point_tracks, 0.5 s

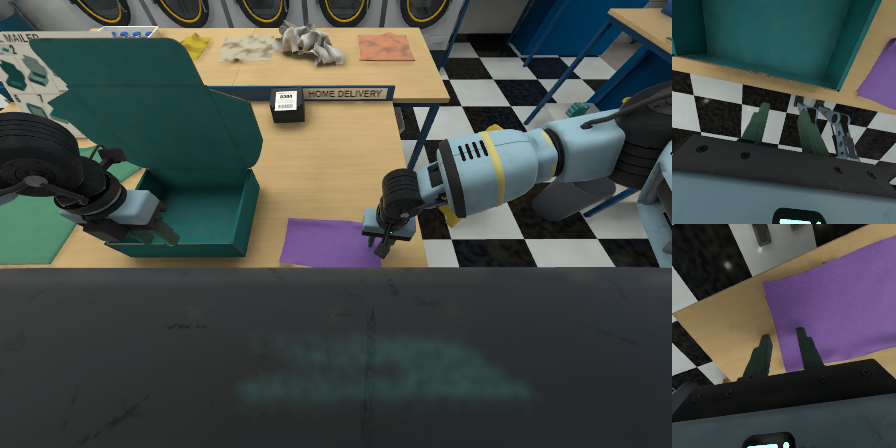R 114 51 589, -3 50 86, -99 -13 4, 35. L -341 27 433, -1 50 87, 100 2 0, 41. Base. Head 0 60. Camera 559, 0 -50 -87
0: (389.3, 218.5, 0.486)
1: (388.9, 243.6, 0.588)
2: (368.0, 240.9, 0.591)
10: (103.3, 200.5, 0.329)
11: (174.0, 237.3, 0.433)
12: (142.8, 236.7, 0.433)
base: (0.000, 0.000, 0.000)
head: (-0.001, 1.049)

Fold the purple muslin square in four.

0: (388.8, 219.6, 0.492)
1: (388.4, 244.2, 0.594)
2: (367.8, 241.5, 0.596)
10: (103.5, 200.6, 0.330)
11: (174.1, 237.4, 0.433)
12: (142.9, 236.8, 0.434)
